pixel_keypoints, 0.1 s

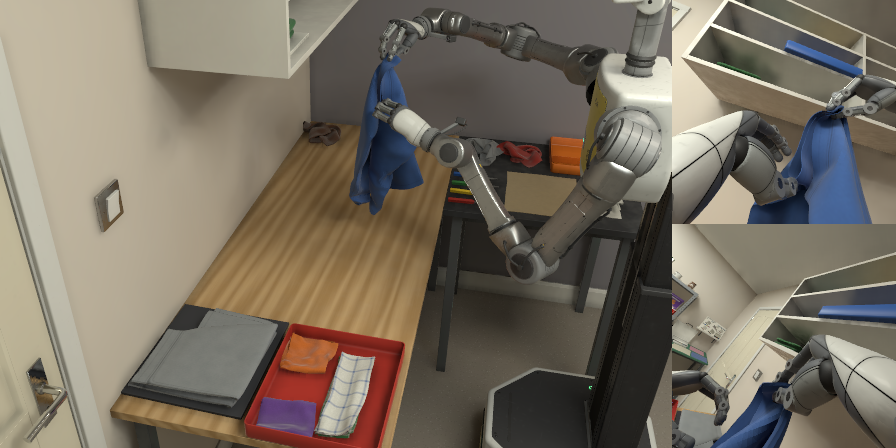R 145 -456 1860, -53 84 -13, -45 -41 -80, 0, tips 17 42 134, 26 56 136, 2 53 135, -11 44 128. L 145 -303 1854, -42 -28 87, 72 48 50, 32, tips 15 -26 134, 25 -75 135, 6 -75 135, -11 -76 132. Base. Camera 1195, 0 -85 -53

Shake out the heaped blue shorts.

R574198500553253500550247500t506543475i491472485m504488493r500502501 L575340500560339501543324498t500500500i500500500m500500500r500500500 B500500500
